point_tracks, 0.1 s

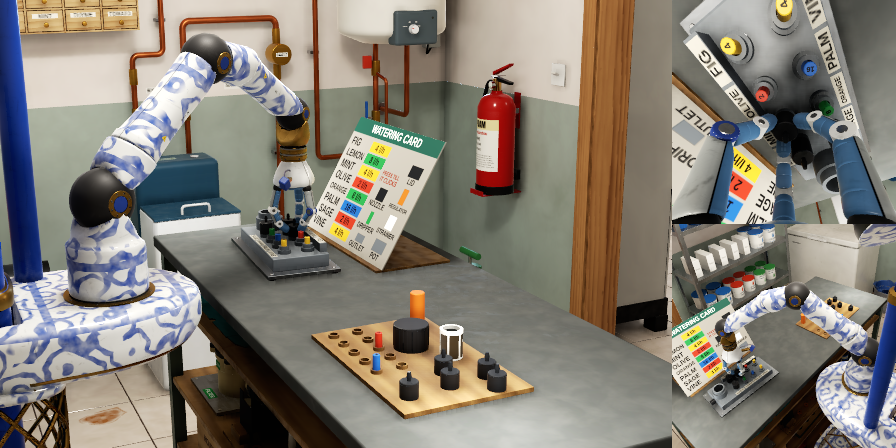R -91 3 2168, 1 97 26, -76 -16 63, 23, tips 0 -18 146, 18 10 146, -18 10 146. Base. Camera 620, -2 -97 -25
0: (292.8, 171.6, 2.138)
1: (301.2, 226.1, 2.155)
2: (286.9, 223.0, 2.182)
3: (0.000, -0.018, 0.146)
4: (0.018, 0.010, 0.146)
5: (-0.018, 0.010, 0.146)
base: (0.000, 0.000, 0.000)

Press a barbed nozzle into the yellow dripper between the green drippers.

0: (292.8, 171.3, 2.138)
1: (301.8, 225.9, 2.154)
2: (286.4, 222.6, 2.183)
3: (0.000, -0.020, 0.146)
4: (0.019, 0.012, 0.145)
5: (-0.019, 0.010, 0.146)
